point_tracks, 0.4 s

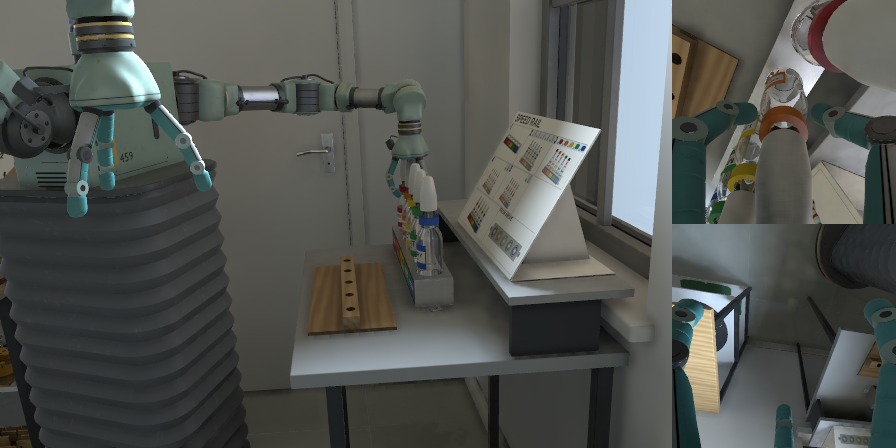R -237 -43 653, 7 96 27, 34 -27 90, 142, tips 0 -82 147, 71 41 147, -71 41 147. L 197 -86 1473, 7 96 26, 52 -26 82, 54, tips 0 35 146, 30 -18 146, -30 -17 146. Base. Camera 516, -7 -96 -27
0: (111.4, 79.1, 0.621)
1: (76.9, 202.9, 0.580)
2: (171.8, 172.3, 0.726)
3: (0.000, -0.082, 0.147)
4: (0.071, 0.041, 0.147)
5: (-0.071, 0.041, 0.147)
10: (409.2, 144.2, 1.441)
11: (416.4, 187.2, 1.503)
12: (404.8, 193.3, 1.443)
13: (0.000, 0.035, 0.146)
14: (0.030, -0.018, 0.146)
15: (-0.030, -0.017, 0.146)
base: (0.000, 0.000, 0.000)

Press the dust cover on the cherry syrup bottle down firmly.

0: (111.7, 79.3, 0.621)
1: (77.0, 203.1, 0.580)
2: (171.9, 172.6, 0.726)
10: (409.4, 144.3, 1.441)
11: (415.8, 187.7, 1.499)
12: (405.8, 192.9, 1.447)
13: (0.000, 0.030, 0.146)
14: (0.025, -0.015, 0.146)
15: (-0.026, -0.015, 0.146)
